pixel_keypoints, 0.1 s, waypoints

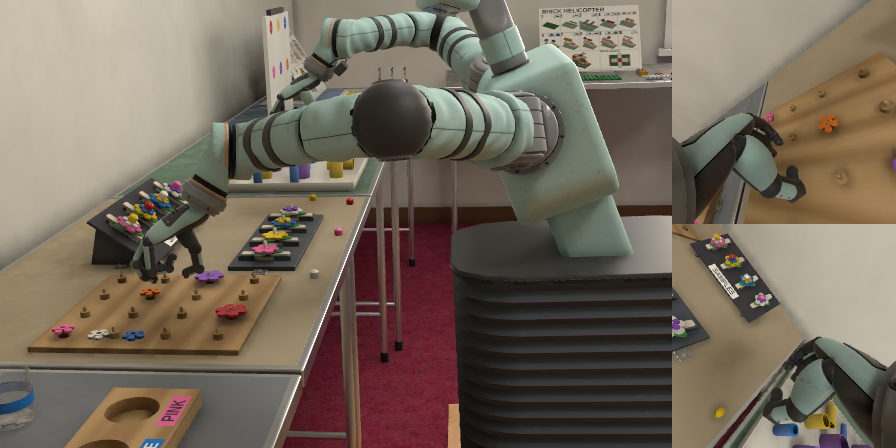R -83 -196 1789, 4 96 28, -100 5 -2, 17, tips 14 18 90, 14 60 91, 6 36 62. L -230 81 1216, 4 96 28, 92 -15 37, 21, tips 14 -16 91, 14 -62 91, 5 -37 62. Base. Camera 453, -4 -96 -28

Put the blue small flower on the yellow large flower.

R455268500466356500451357500i500500500m500500499 L293497436315623439289633436t500500500i500500500m500500499 B501500500
